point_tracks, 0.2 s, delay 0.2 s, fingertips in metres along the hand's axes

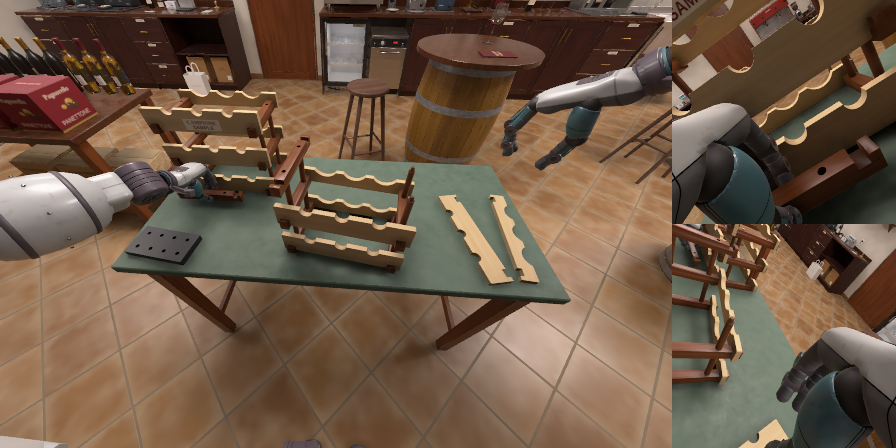R 410 -150 486, 0 64 77, -62 -60 50, 45, tips 21 26 153, 30 91 154, 5 91 155. L -444 -112 802, 1 41 91, -6 91 -41, 19, tips 21 -36 153, 30 -75 154, 6 -76 154. Base. Head 5 50. Camera 593, 0 -64 -77
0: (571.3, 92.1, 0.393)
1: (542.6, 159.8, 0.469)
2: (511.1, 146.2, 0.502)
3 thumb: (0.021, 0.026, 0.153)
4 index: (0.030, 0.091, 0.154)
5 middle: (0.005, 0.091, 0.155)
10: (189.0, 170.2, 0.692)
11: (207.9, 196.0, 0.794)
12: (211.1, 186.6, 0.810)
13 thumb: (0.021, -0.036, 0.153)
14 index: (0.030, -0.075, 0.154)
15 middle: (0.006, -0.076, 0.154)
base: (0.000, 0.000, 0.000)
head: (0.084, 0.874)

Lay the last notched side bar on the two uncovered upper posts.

0: (563.5, 131.6, 0.456)
1: (540.5, 184.8, 0.535)
2: (508.3, 172.7, 0.562)
3 thumb: (0.021, 0.022, 0.153)
4 index: (0.030, 0.093, 0.154)
5 middle: (0.005, 0.093, 0.155)
10: (176.6, 142.3, 0.614)
11: (200.5, 172.8, 0.719)
12: (203.1, 166.5, 0.728)
13 thumb: (0.024, -0.058, 0.146)
14 index: (0.029, -0.061, 0.150)
15 middle: (0.007, -0.068, 0.151)
head: (0.082, 0.873)
